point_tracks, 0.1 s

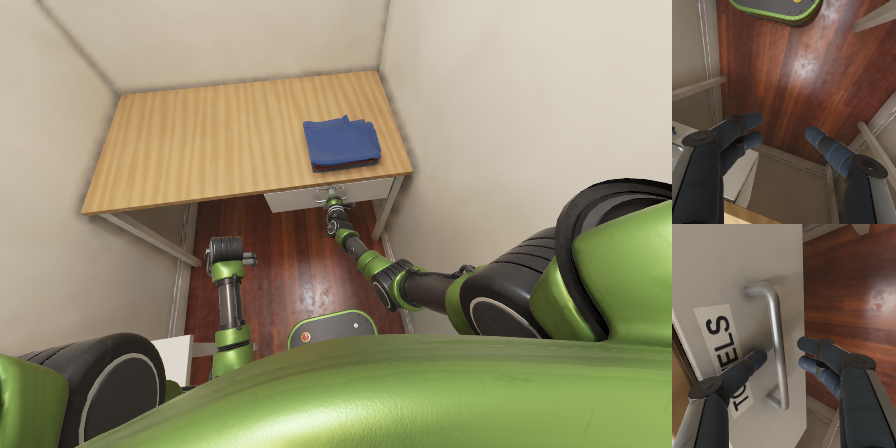R -18 -103 1082, -11 -25 96, 12 96 27, 33, tips 0 -28 147, 12 23 147, -12 23 146. L -325 144 863, 13 22 97, -93 36 5, 46, tips 0 32 145, 12 -31 147, -12 -31 146. Base. Head -12 64. Camera 1652, 0 -44 -90
0: (333.6, 204.6, 0.967)
1: (330.1, 193.8, 1.075)
2: (331.6, 205.6, 1.089)
3: (0.000, -0.028, 0.147)
4: (0.012, 0.023, 0.147)
5: (-0.012, 0.023, 0.146)
10: (223.8, 261.4, 0.747)
11: (234.8, 266.9, 0.865)
12: (251.9, 260.3, 0.862)
13: (0.000, 0.032, 0.145)
14: (0.012, -0.031, 0.147)
15: (-0.012, -0.031, 0.146)
base: (0.000, 0.000, 0.000)
head: (-0.211, 1.116)

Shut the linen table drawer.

0: (333.0, 203.0, 0.963)
1: (329.1, 188.7, 1.066)
2: (331.4, 206.9, 1.089)
3: (0.000, -0.056, 0.147)
4: (0.012, 0.023, 0.146)
5: (-0.012, 0.023, 0.147)
10: (223.8, 261.4, 0.747)
11: (234.7, 266.9, 0.865)
12: (251.9, 260.3, 0.862)
14: (0.012, -0.032, 0.147)
15: (-0.012, -0.032, 0.146)
